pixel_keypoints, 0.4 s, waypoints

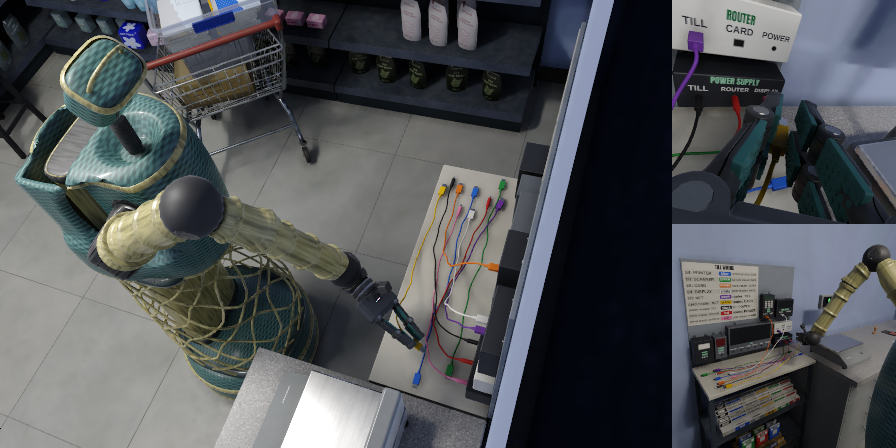R 180 268 1415, 70 69 -19, -71 64 -29, 15. Base. Camera 1503, -15 -54 -83

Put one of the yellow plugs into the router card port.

R551636468599658482597674480 B500500500
